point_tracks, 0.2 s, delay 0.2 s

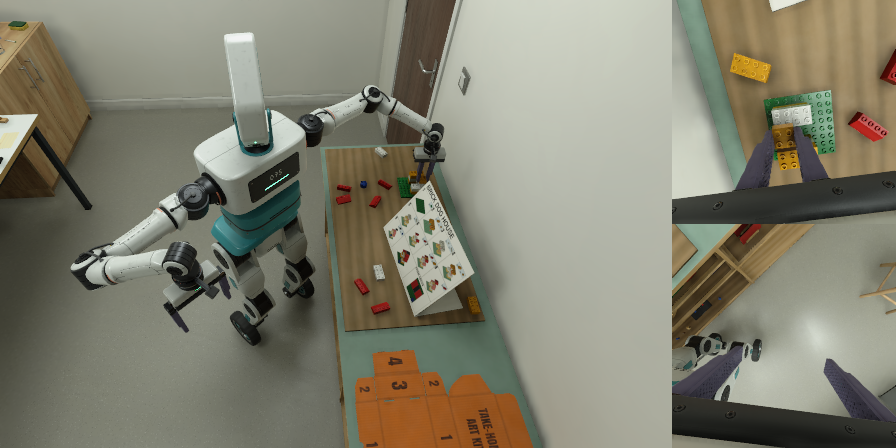R -358 238 1079, -3 62 78, -69 55 -47, 128. L 396 -209 1784, -3 62 78, -100 2 -5, 30. Base. Camera 1336, 3 -62 -78
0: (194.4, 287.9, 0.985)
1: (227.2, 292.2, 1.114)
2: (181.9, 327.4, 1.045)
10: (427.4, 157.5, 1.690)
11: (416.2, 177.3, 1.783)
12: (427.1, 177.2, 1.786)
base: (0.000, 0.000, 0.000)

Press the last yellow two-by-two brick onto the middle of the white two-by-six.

10: (426.6, 156.7, 1.700)
11: (418.7, 176.4, 1.793)
12: (423.1, 176.4, 1.794)
